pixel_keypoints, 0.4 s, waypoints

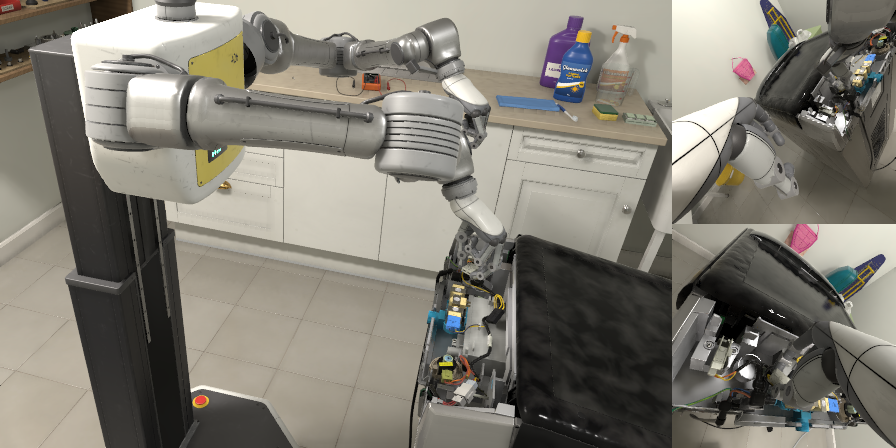R 262 81 1103, -18 85 49, 81 41 -42, 15, tips 16 35 134, 26 68 135, 0 65 136, -11 46 60. L 273 -174 1259, -5 86 51, -71 -39 58, 16, tips 16 -28 122, 17 -73 124, 7 -47 80, -11 -44 71. Base. Camera 700, 5 -86 -51

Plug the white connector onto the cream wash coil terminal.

R638483501620561499631565508t506543479i497478492m506480489r500499501 L631302500614376502630386499t501500500i500500500m500500500r500500501 B500500500
